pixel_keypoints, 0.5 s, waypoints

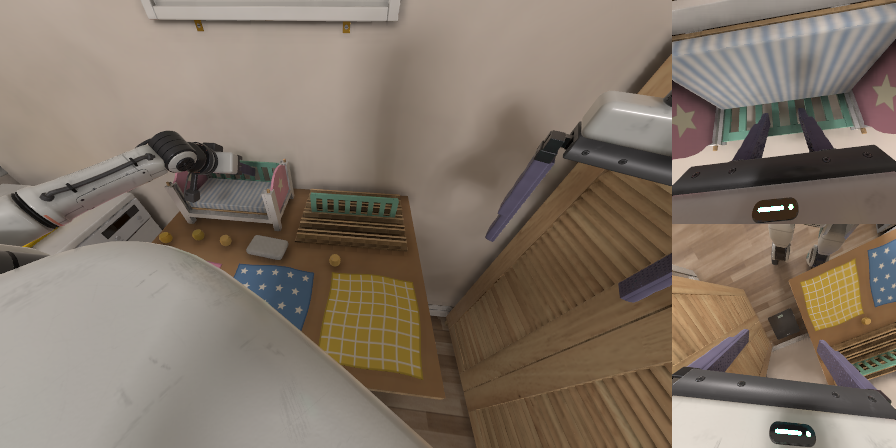R 271 39 274, -1 70 71, -79 -44 43, 128. L -290 -163 691, 10 -9 99, -99 -8 9, 53. Base. Head 38 45. Camera 476, 0 -70 -71

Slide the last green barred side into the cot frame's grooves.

R819418500801597500653505500 L379407477393417481415419481 B500500500
